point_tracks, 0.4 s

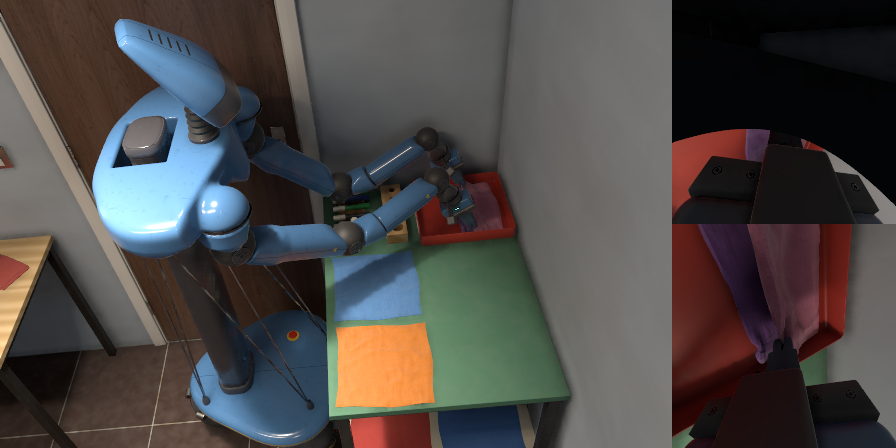R 425 -3 1941, 59 57 58, 81 -44 -39, 2. L 419 -141 2083, 59 56 57, 80 -45 -39, 3. Base. Camera 2217, -11 -71 -69
0: (452.7, 199.6, 1.872)
1: (468.1, 223.7, 1.945)
2: (474.4, 220.6, 1.936)
10: (442.5, 158.6, 2.014)
11: (463.1, 179.3, 2.079)
12: (457.2, 182.5, 2.088)
base: (0.000, 0.000, 0.000)

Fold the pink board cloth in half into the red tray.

0: (449.8, 201.4, 1.878)
1: (462.9, 226.4, 1.953)
2: (469.4, 223.5, 1.946)
10: (439.6, 160.7, 2.020)
11: (458.1, 182.6, 2.088)
12: (452.4, 185.3, 2.095)
